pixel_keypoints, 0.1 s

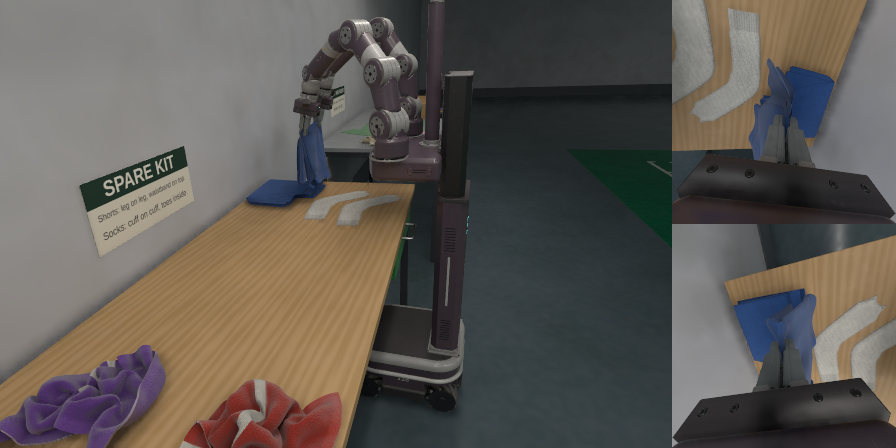R -83 -440 1869, -20 88 42, 95 28 -15, 7. L -129 -367 1698, -18 88 45, -95 -27 15, 7. Base. Camera 1401, -5 -92 -38

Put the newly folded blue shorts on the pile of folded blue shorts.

R483310507476350507480351508 L469319507463362507466364508 B500500500
